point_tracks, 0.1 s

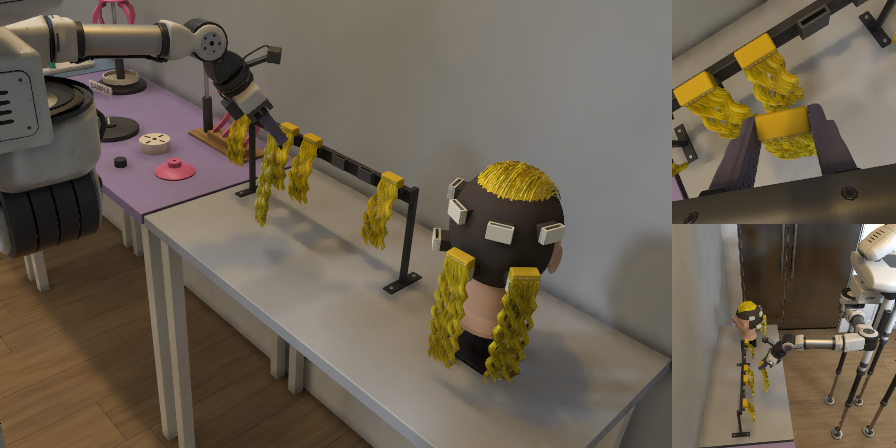R -113 -173 1242, 49 60 63, 40 49 -78, 39. Base. Camera 739, 6 -86 -50
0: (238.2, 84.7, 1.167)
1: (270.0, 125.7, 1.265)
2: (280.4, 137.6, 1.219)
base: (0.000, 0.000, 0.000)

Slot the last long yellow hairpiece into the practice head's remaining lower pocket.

0: (252.5, 93.6, 1.133)
1: (288.5, 136.4, 1.223)
2: (295.6, 147.0, 1.183)
